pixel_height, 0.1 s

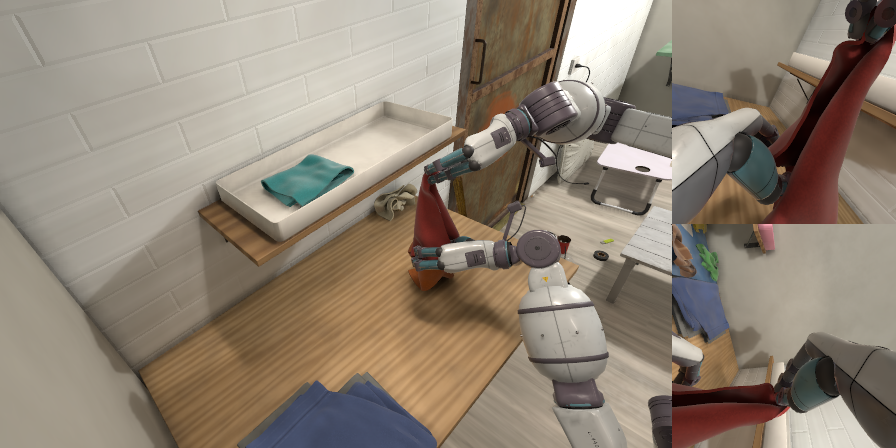R 169 430 701, -77 55 31, -53 -30 -79, 0, tips 20 50 154, 30 62 155, 7 62 154. L 165 656 709, -46 49 74, 87 9 48, 27, tips 22 -39 150, 30 -83 153, 6 -90 153. Base. Camera 844, -7 61 79, 99 11 0

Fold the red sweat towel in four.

R435173415500500500500t505536483i498477489m500489494 L429248196501495500485t500492498i500507499m500506499 B500500500
